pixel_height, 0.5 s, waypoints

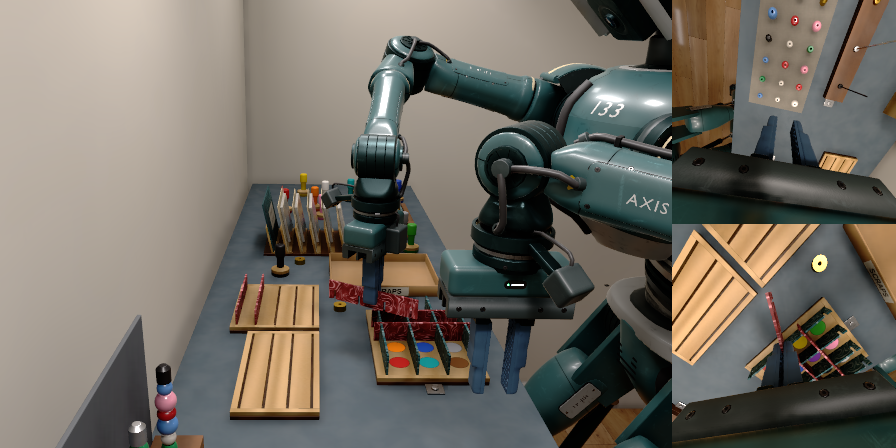R 62 384 819, 0 100 0, 48 0 88, 2. L 155 314 492, -1 100 0, -100 -1 -3, 20. Base. Camera 466, 1 32 95, 100 -2 0

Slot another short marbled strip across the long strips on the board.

R418305085499451501498 L492376152 B500500500
